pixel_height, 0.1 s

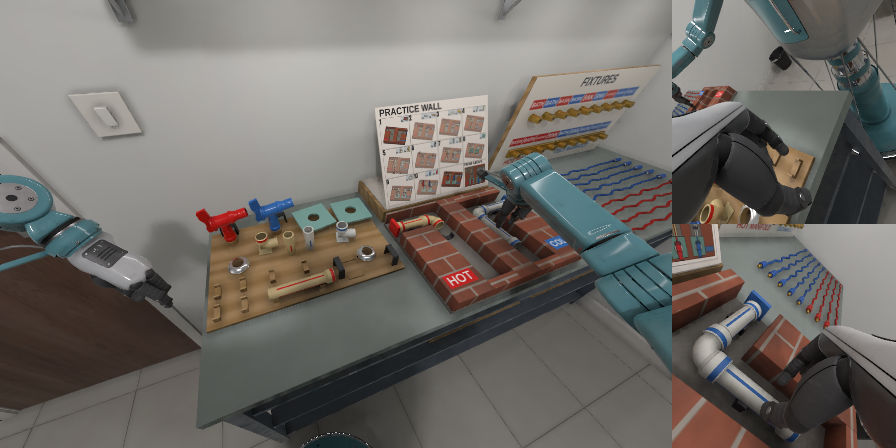R 493 440 478, -1 100 4, 94 -1 35, 14, tips 16 27 124, 15 68 125, 7 45 63. L -342 387 209, -1 100 0, -98 -1 19, 29, tips 15 -17 124, 15 -77 125, 6 -44 74. Base. Head 0 43. Camera 510, 0 68 73, 100 0 0

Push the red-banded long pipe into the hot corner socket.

R508218084500500500501t500499500i500501500m500498507 L151298123500500500499t500500500i500501500m500500500 B500500500
